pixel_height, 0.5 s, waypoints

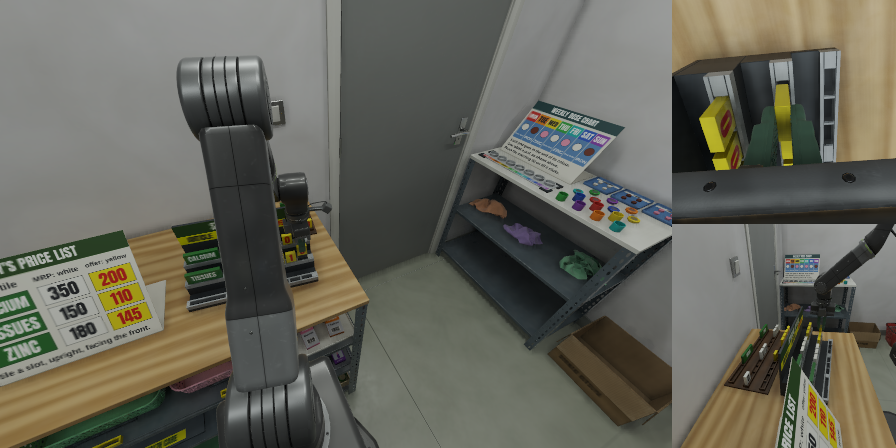R -111 620 595, 0 100 0, 28 0 -96, 11. Base. Camera 733, 0 66 75, 100 0 0

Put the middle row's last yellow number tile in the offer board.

R301246107500500500489 B500500500
